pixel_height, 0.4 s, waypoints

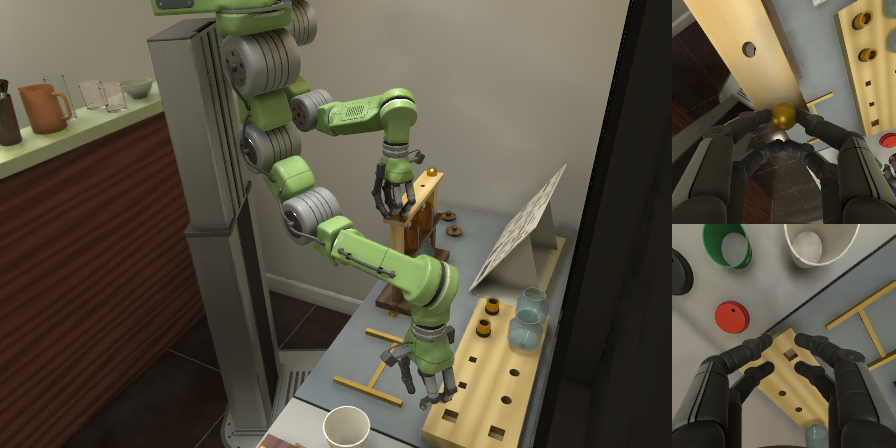R 121 747 633, 0 100 0, -44 0 90, 24, tips 19 -20 146, 18 20 147, -18 20 146, -18 -20 147. L 101 603 1060, -6 100 -4, 55 0 -83, 22, tips 19 18 147, 18 -20 147, -18 -6 142, -18 6 142. Base. Camera 878, -3 51 86, 100 6 0

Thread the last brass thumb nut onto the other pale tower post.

R425390131i500500500m500500500r500500500 L390208274500606500485t499485494i501520492m500505498r500495498 B500501500
